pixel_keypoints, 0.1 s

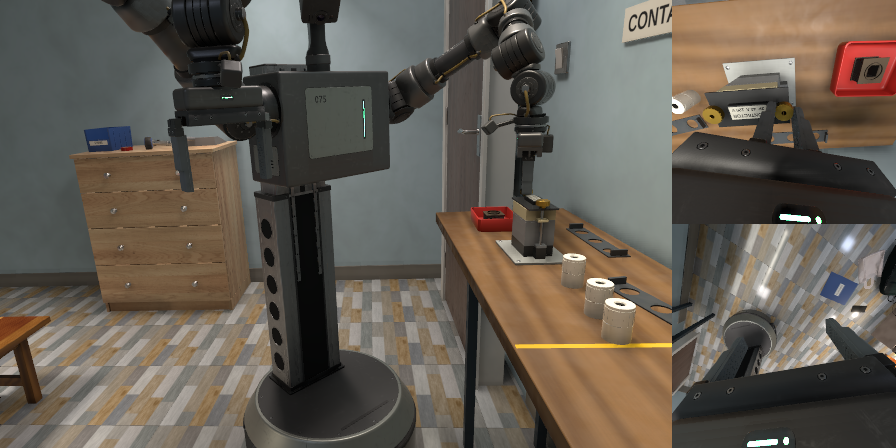R -152 -68 635, 5 96 27, -78 21 -60, 110. L 418 -80 983, 5 96 27, 37 -27 89, 24. Base. Camera 1160, -5 -96 -27

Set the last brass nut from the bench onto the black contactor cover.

R382296500 L692361500688443489688445511 B500500500
